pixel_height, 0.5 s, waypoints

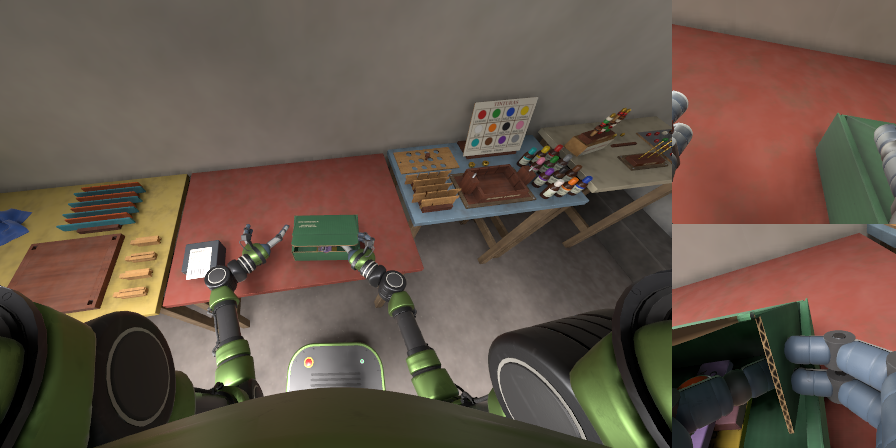R 71 775 432, -13 28 95, 98 17 8, 0, tips 0 -7 126, 12 9 129, -12 11 130. L -248 754 443, 10 28 95, 98 -17 -5, 125, tips 0 72 146, 12 -70 147, -12 -70 147. Base. Camera 881, 0 85 52, 100 0 0

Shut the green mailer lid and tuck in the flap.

R354234105500500500500t500506496i500495497m500493497 L273223138486512501501t500503500i500497500m500496500 B500500500
